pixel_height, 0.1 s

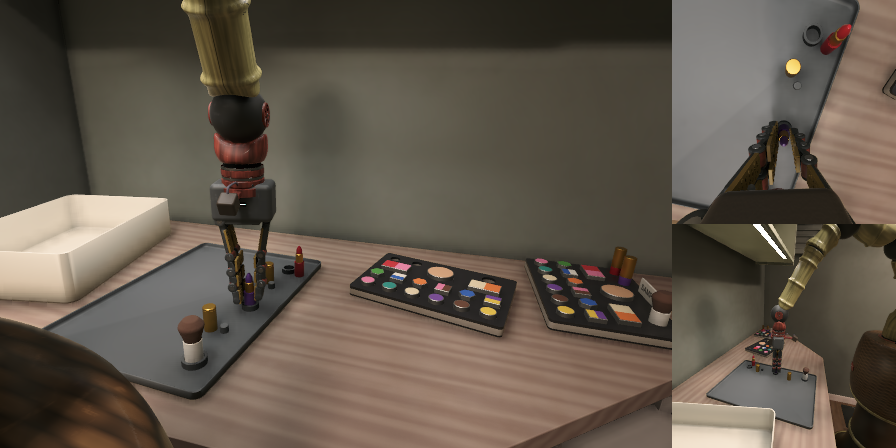R -137 308 595, 1 100 0, 100 -1 0, 18. Base. Camera 350, 1 31 95, 100 -2 0

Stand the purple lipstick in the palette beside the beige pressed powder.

R248282050500500500492 B500500500
